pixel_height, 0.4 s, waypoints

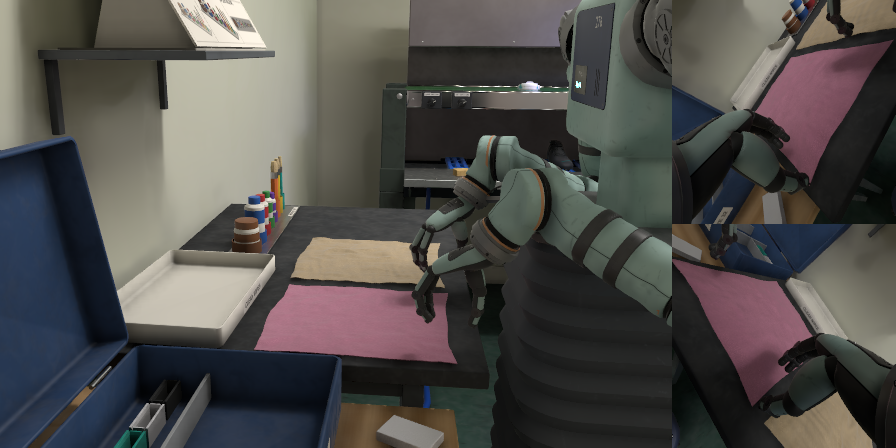R 181 351 1022, 0 100 0, -98 0 -20, 46, tips 13 10 104, 18 69 105, 4 69 106. L 159 350 802, 0 100 0, 91 0 -42, 46, tips 13 -10 104, 18 -69 106, 4 -68 105. Base. Camera 413, 0 26 96, 100 0 0

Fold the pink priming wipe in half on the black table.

R435290013500502500499t500500500i500499500m500499500 L438351013500502501499t500500500i500500500m500500500 B500500500
